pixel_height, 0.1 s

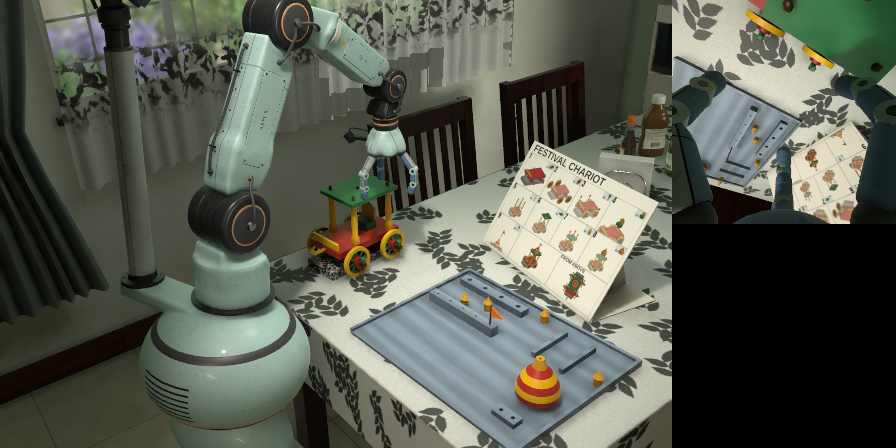R 75 710 1519, -1 100 1, 78 0 62, 108, tips 0 -67 147, 51 30 147, -52 29 147. Base. Camera 961, -3 47 88, 100 6 0

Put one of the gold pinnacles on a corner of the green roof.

R398191245499501500491t500494500i490494500m510494500 B500500500
